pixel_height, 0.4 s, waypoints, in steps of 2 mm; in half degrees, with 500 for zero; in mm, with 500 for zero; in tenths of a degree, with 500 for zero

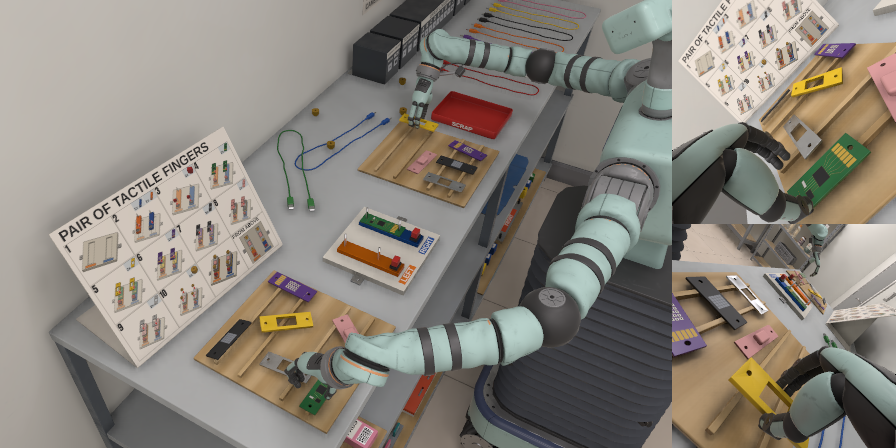R 242 937 1443, -1 100 -2, -49 -2 -87, 29, tips 13 19 104, 17 60 106, 3 61 105. L -27 943 602, -3 100 1, 86 3 -51, 44, tips 13 -12 105, 17 -69 105, 3 -67 105. Base. Camera 1847, 1 68 74, 100 -1 0

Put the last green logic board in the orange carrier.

R418120455500500500486t501514497i500490498m500495499 L314387452500500499498t500499500i500502500m500501500 B500500500
